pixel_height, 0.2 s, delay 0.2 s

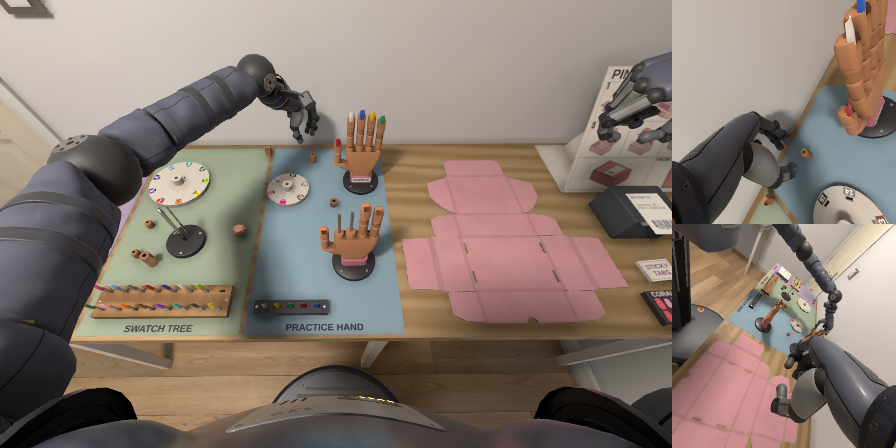R 409 268 320, 0 100 0, -100 0 9, 14, tips 17 26 106, 17 67 108, 6 43 74, -10 40 66, -21 39 60. L -82 477 605, 0 100 -1, -53 -1 -85, 26, tips 15 -26 124, 24 -67 125, 6 -68 125, -10 -41 65, -21 -39 59. Base. Head 0 56. Camera 590, 0 83 56, 100 0 0

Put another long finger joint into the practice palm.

R620142322500500500501t499500500i500499500m500501499r500500500l500500500 L311145064501495500497t500498501m500500500r500500500l500500500 B500500500
